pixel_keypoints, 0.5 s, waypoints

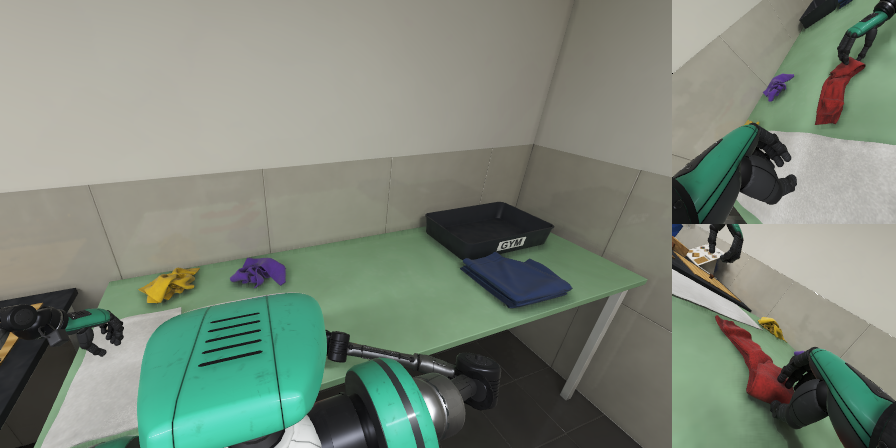R -161 362 946, -46 60 66, -67 -72 19, 26, tips 15 27 125, 21 69 125, 4 68 126, -13 69 122, -28 69 109. L -567 304 782, 2 86 52, -42 48 -77, 19, tips 15 -30 124, 21 -64 125, 4 -64 126, -13 -64 121, -28 -66 109. Base. Camera 774, 1 -89 -45

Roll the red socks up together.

R460655505448682507442672503t500509500i500490500m500488500r500490500l501490500 L253628499264690496282669503t500500500i500500500m500500500r500500500l500500500 B500500500
